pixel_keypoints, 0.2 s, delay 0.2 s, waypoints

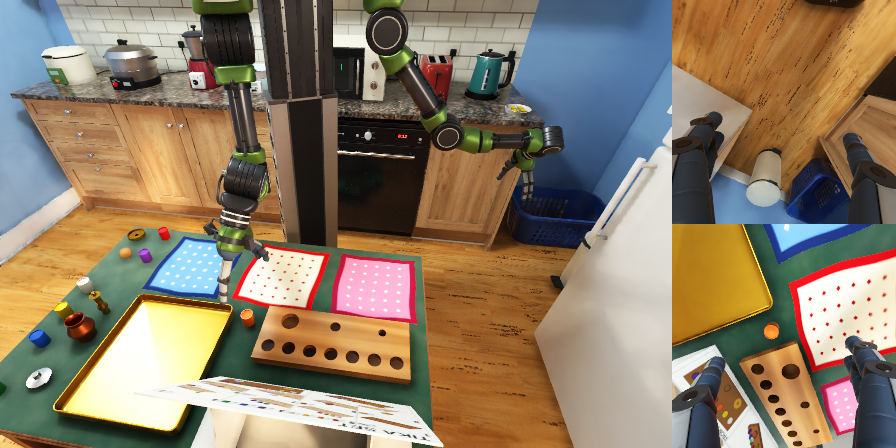R -216 121 773, 0 78 63, 41 -58 71, 126, tips 0 -75 146, 12 74 147, -12 74 147. L 693 -148 1287, 0 77 63, -32 -60 73, 126, tips 0 75 145, 12 -74 147, -12 -74 147. Base. Camera 1534, 0 -78 -63

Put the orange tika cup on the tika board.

R398518500388609500425545500i500500500m500500500 L681415520659441518684470520 B500500500
